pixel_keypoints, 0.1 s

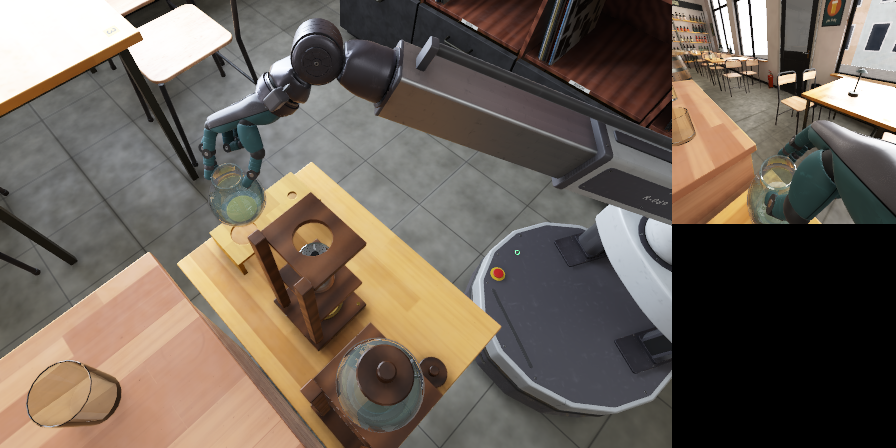R -167 -77 627, -17 87 47, -94 -28 17, 44, tips 15 18 122, 23 78 124, 6 75 123, -8 28 64, -17 31 56. Base. Camera 789, -2 -47 -88

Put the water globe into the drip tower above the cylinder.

R401277412411412422381400419t500517496i500498500m500485496r500500499l500500501 B500500500
